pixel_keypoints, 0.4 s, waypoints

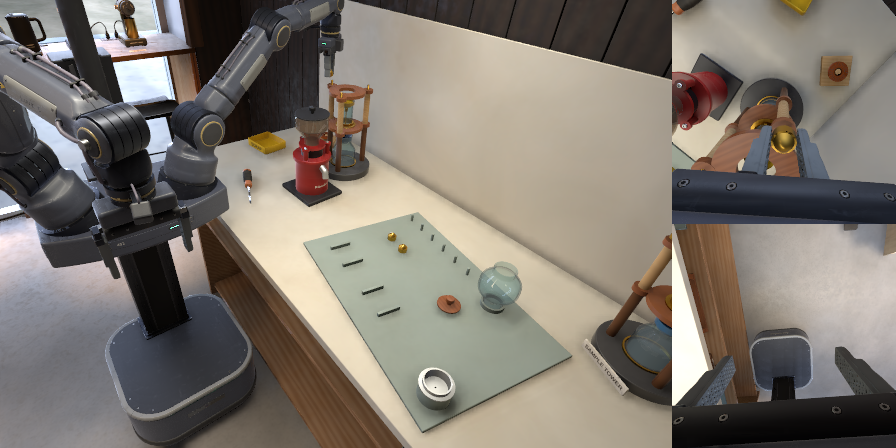R -311 55 679, -4 80 60, -80 33 -50, 110. L -24 -546 1440, -4 80 59, 34 -55 76, 26. Base. Camera 781, 4 -80 -60

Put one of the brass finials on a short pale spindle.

R299458500 L493220500494272493491274507 B500500500
